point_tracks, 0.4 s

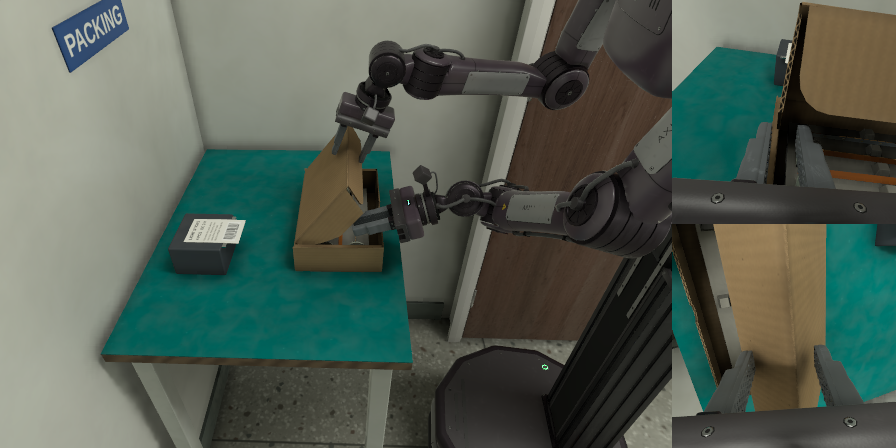R 28 -155 958, -31 67 67, -95 -26 -18, 50. L 45 2 885, -95 24 20, -1 -66 76, 20. Base. Camera 685, -1 -77 -64
0: (368.5, 103.9, 0.877)
1: (363.5, 156.0, 0.964)
2: (332.7, 146.4, 0.952)
10: (417.1, 209.2, 0.861)
11: (357.3, 217.6, 0.900)
12: (358.2, 230.9, 0.870)
base: (0.000, 0.000, 0.000)

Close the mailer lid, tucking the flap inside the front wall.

0: (371.8, 108.1, 0.882)
1: (364.2, 159.2, 0.970)
2: (334.2, 148.8, 0.955)
10: (420.2, 218.0, 0.811)
11: (362.5, 234.9, 0.873)
12: (364.3, 254.5, 0.830)
